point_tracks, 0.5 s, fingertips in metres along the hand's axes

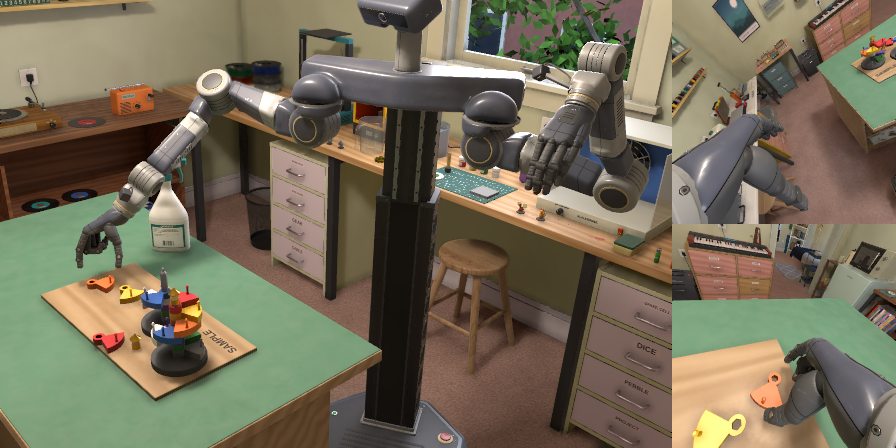R -583 96 1693, -1 100 5, -100 0 -5, 52, tips 15 1 124, 15 93 126, 7 44 74, -10 40 66, -21 39 60. L 390 -86 1279, -8 91 42, 63 -27 73, 96, tips 15 12 123, 21 -106 124, 4 -106 125, -13 -107 122, -28 -104 102. Base. Camera 885, 3 -91 -42
0: (97.7, 213.2, 1.687)
1: (113.2, 261.9, 1.695)
2: (83.3, 261.9, 1.691)
3 thumb: (0.015, 0.001, 0.124)
4 index: (0.015, 0.093, 0.126)
5 middle: (0.007, 0.044, 0.074)
6 ring: (-0.010, 0.040, 0.066)
7 little: (-0.021, 0.039, 0.060)
10: (558.8, 114.0, 1.229)
11: (557.0, 169.9, 1.321)
12: (531.4, 184.0, 1.237)
13 thumb: (0.015, 0.012, 0.123)
14 index: (0.021, -0.106, 0.124)
15 middle: (0.004, -0.106, 0.125)
16 ring: (-0.013, -0.107, 0.122)
17 little: (-0.028, -0.104, 0.102)
base: (0.000, 0.000, 0.000)

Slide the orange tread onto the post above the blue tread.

0: (98.9, 230.0, 1.697)
1: (112.9, 278.3, 1.705)
2: (85.8, 278.3, 1.701)
3 thumb: (0.015, 0.006, 0.124)
4 index: (0.015, 0.089, 0.126)
6 ring: (-0.010, 0.040, 0.065)
10: (558.8, 114.1, 1.229)
11: (557.1, 170.0, 1.321)
12: (531.5, 184.1, 1.237)
